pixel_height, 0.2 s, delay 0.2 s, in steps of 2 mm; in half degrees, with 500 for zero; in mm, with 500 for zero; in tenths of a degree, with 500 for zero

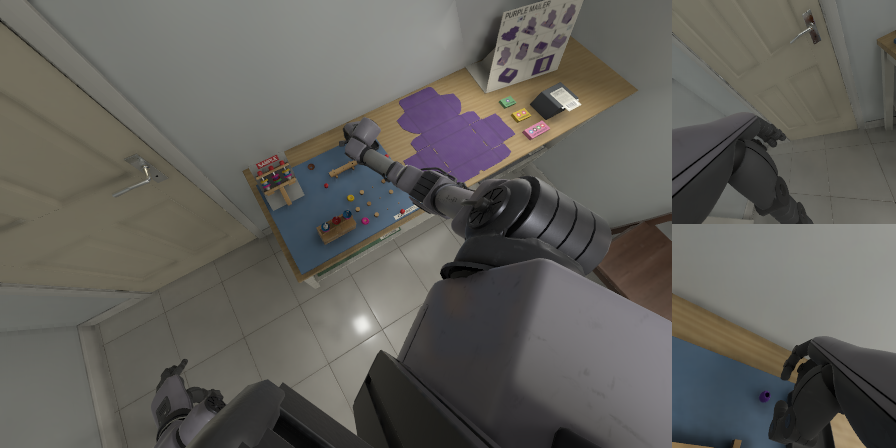R 59 843 629, -1 100 0, -24 0 97, 15, tips 15 25 108, 23 67 110, 5 44 74, -11 40 66, -27 38 59. L -346 695 -182, 0 100 0, 86 0 -51, 96, tips 15 12 123, 26 -105 124, 5 -106 125, -16 -106 122, -40 -102 103. Base. Camera 1710, 0 95 32, 100 0 0

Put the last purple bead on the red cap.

R349144430500500500501t500499500i500500500m500500500r500500499l500500500 L197379508 B500500500
